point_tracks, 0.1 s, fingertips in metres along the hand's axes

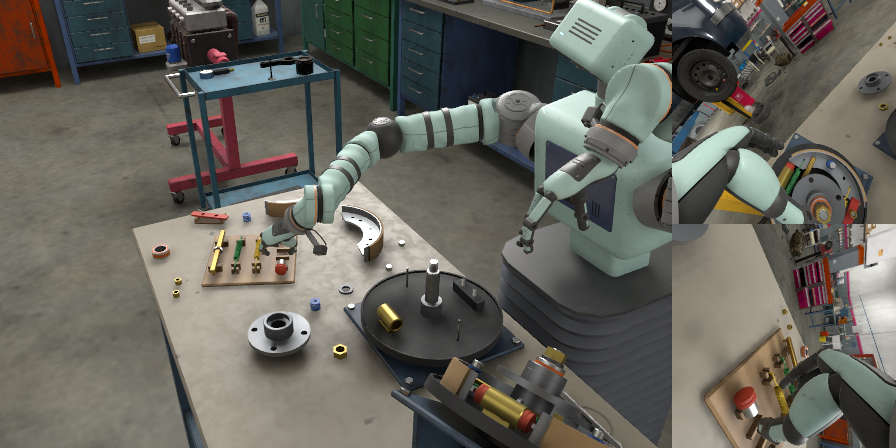R -127 62 1357, 2 49 87, -100 4 0, 26, tips 13 13 104, 13 66 106, 5 37 63. L 291 12 812, 3 86 51, 91 -23 34, 81, tips 13 10 103, 18 -89 104, 3 -90 105. Base. Camera 814, -3 -86 -51
0: (271.9, 224.7, 1.253)
1: (288.3, 250.5, 1.357)
2: (267.8, 251.3, 1.357)
3 thumb: (0.013, 0.013, 0.104)
4 index: (0.013, 0.066, 0.106)
5 middle: (0.005, 0.037, 0.063)
10: (568.7, 148.4, 0.751)
11: (583.0, 222.9, 0.829)
12: (523.3, 241.0, 0.795)
13 thumb: (0.013, 0.010, 0.103)
14 index: (0.018, -0.089, 0.104)
15 middle: (0.003, -0.090, 0.105)
base: (0.000, 0.000, 0.000)

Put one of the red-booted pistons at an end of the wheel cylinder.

0: (272.5, 228.8, 1.257)
1: (288.4, 254.3, 1.361)
2: (268.0, 255.0, 1.361)
4 index: (0.013, 0.065, 0.105)
5 middle: (0.005, 0.037, 0.062)
10: (568.9, 148.5, 0.751)
11: (583.3, 223.0, 0.829)
12: (523.6, 241.1, 0.795)
